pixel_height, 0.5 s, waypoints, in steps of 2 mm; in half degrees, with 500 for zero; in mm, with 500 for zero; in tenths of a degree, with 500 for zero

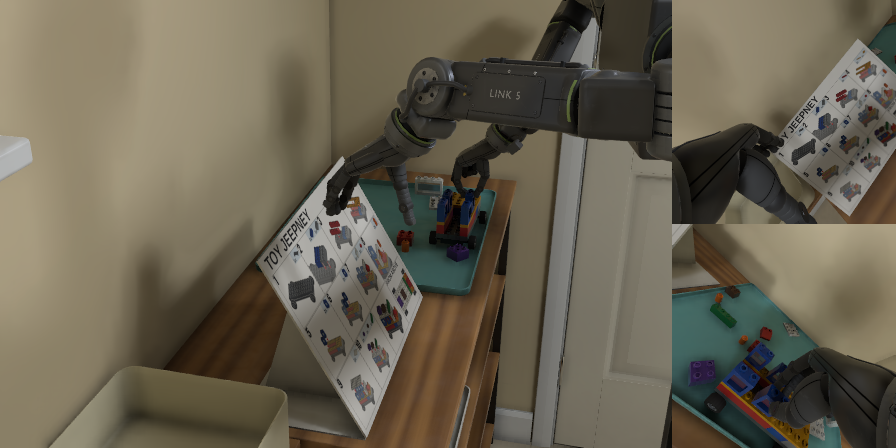R 265 683 1660, 0 100 2, -95 -1 31, 11, tips 12 27 104, 20 50 105, 5 50 105, -8 36 48, -18 34 43. L 44 451 1037, 0 100 0, 88 0 -48, 81, tips 13 10 103, 18 -89 104, 3 -90 105, -11 -90 102, -24 -88 86. Base. Camera 1570, 0 41 91, 100 1 0

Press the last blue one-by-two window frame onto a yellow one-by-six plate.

R469193442500500500489t502516494i498492497m500492496r500499501l501499501 L373210559 B500500500
